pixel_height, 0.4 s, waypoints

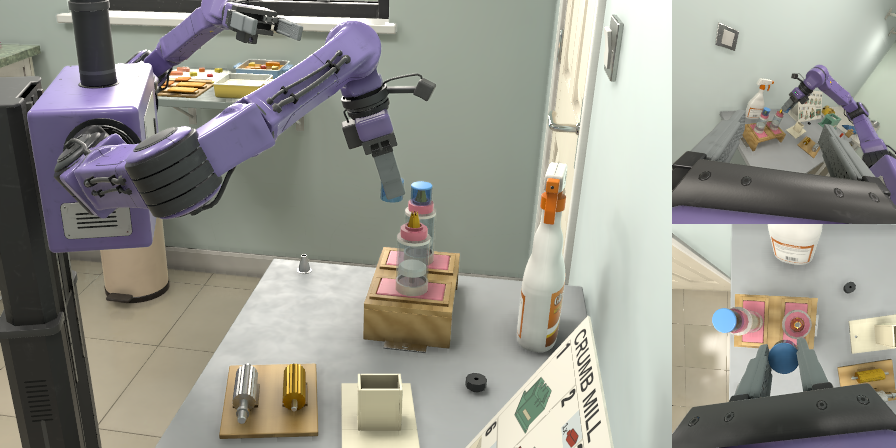R 86 422 1106, 31 95 1, 3 0 -100, 34. L -119 259 1517, 58 7 -81, -79 -21 -58, 94. Base. Camera 662, 0 40 91, 100 0 0

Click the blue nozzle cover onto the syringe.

R416188241500503499494 L274028403 B500500500
